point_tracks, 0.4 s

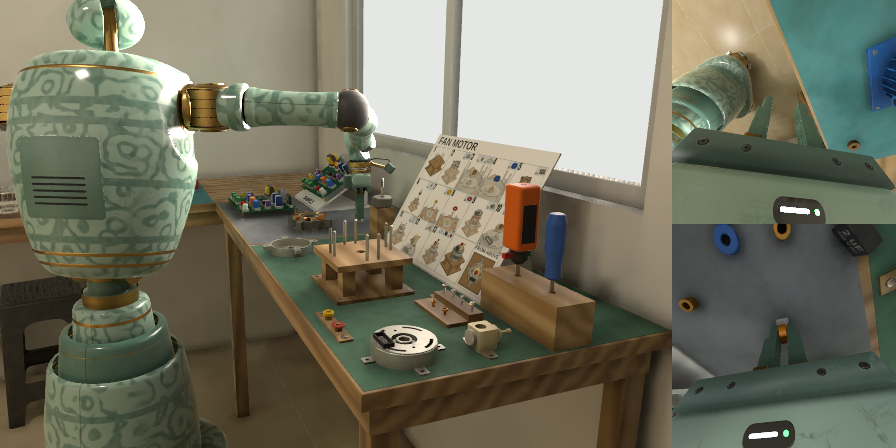R 67 -28 1620, 1 97 24, 8 24 -97, 11. L -713 -126 1761, 1 97 24, 33 -23 92, 32. Base. Camera 389, -1 -97 -24
0: (358.7, 171.3, 1.591)
1: (358.1, 212.1, 1.635)
2: (359.3, 214.5, 1.605)
10: (99.8, 143.0, 1.732)
11: (109.6, 180.7, 1.784)
12: (97.9, 183.5, 1.737)
base: (0.000, 0.000, 0.000)

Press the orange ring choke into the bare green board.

0: (339.1, 157.6, 1.626)
1: (337.9, 198.3, 1.664)
2: (340.9, 199.6, 1.646)
10: (99.7, 143.0, 1.732)
11: (109.5, 180.8, 1.785)
12: (97.8, 183.5, 1.737)
